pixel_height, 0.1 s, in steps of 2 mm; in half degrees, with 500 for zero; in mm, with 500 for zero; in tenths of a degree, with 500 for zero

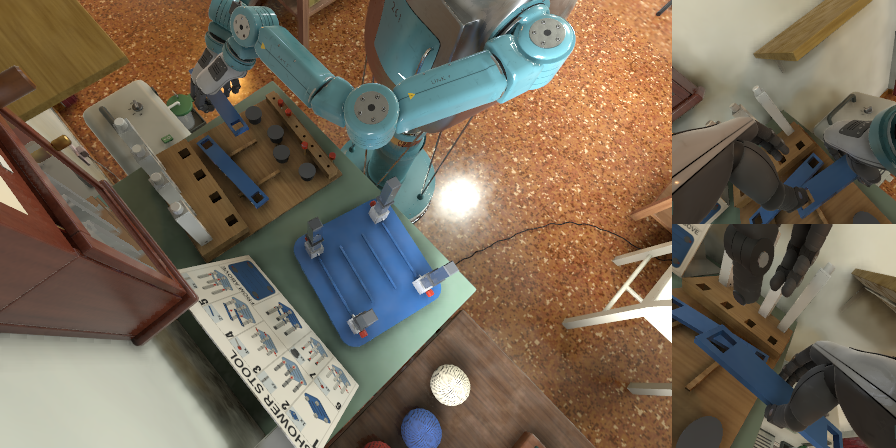R -253 866 635, 9 99 -5, -82 4 -57, 35, tips 15 22 124, 20 72 125, 4 73 125. L -213 756 560, -3 98 18, 83 -7 55, 53, tips 15 -13 124, 21 -81 126, 4 -81 125. Base. Camera 1732, 7 95 32, 100 -7 0

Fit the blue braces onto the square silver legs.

R220099432500500500485t502519495i500487497m500493498 L221101483499499499499t500500500i500500500m499500500 B500500500
